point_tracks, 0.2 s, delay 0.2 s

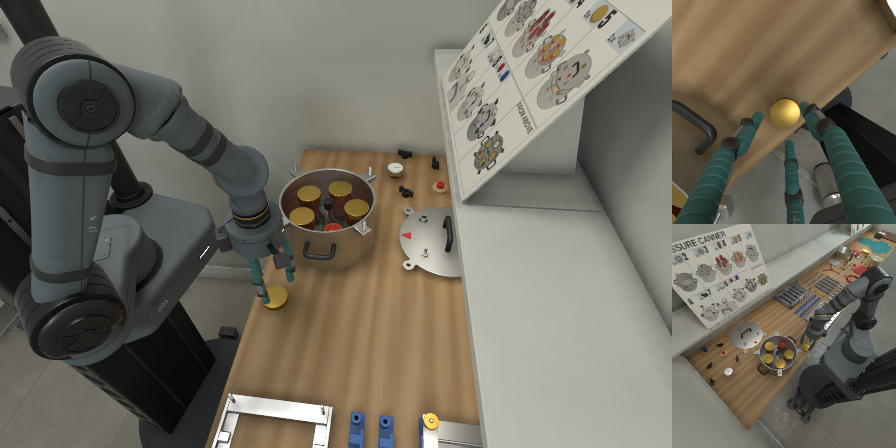R -138 124 789, 4 70 72, -18 71 -68, 65. Base. Camera 712, -4 -70 -72
0: (260.0, 244.2, 0.703)
1: (276.3, 265.2, 0.818)
2: (264.3, 298.0, 0.760)
base: (0.000, 0.000, 0.000)

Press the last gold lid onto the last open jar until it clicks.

0: (260.0, 246.9, 0.709)
1: (276.1, 267.4, 0.824)
2: (264.2, 300.0, 0.766)
